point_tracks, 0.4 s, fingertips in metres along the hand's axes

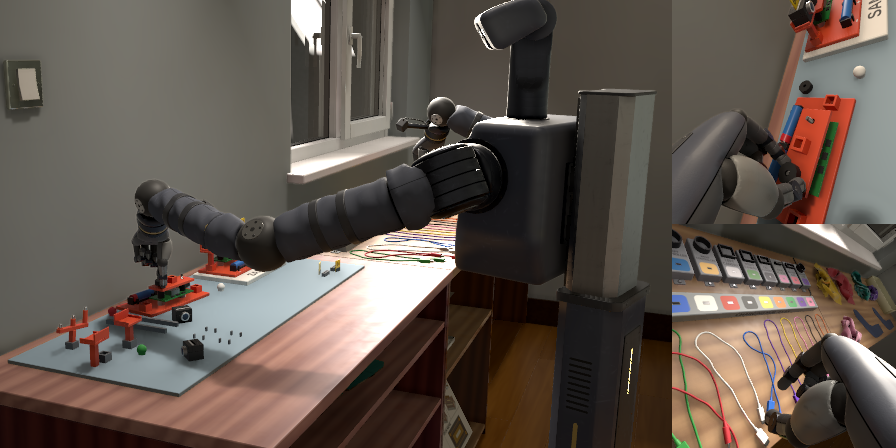R 238 -116 2186, 7 97 24, -27 -22 94, 13, tips 15 27 124, 15 66 126, 7 44 74, -10 40 66, -22 39 60. L -372 117 1715, -3 98 21, 26 21 -94, 6, tips 21 -33 124, 15 -64 126, 6 -44 65, -10 -41 57, -21 -41 53. Base. Camera 551, 2 -98 -21
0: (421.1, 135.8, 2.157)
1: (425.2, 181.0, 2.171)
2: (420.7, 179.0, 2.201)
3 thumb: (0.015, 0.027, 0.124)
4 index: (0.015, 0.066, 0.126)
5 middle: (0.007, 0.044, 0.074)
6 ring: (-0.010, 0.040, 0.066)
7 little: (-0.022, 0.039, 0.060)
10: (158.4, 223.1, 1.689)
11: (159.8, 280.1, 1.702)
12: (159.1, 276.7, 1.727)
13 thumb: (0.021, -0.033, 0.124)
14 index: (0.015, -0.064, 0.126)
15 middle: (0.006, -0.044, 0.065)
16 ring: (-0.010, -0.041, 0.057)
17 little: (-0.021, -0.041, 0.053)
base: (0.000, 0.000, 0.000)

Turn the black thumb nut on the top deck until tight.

0: (421.0, 135.9, 2.157)
1: (425.0, 181.0, 2.171)
2: (420.7, 179.0, 2.201)
5 middle: (0.006, 0.044, 0.074)
7 little: (-0.021, 0.039, 0.060)
10: (158.2, 221.8, 1.692)
11: (160.0, 278.7, 1.705)
12: (159.3, 275.5, 1.729)
13 thumb: (0.020, -0.032, 0.124)
14 index: (0.015, -0.065, 0.126)
16 ring: (-0.010, -0.041, 0.058)
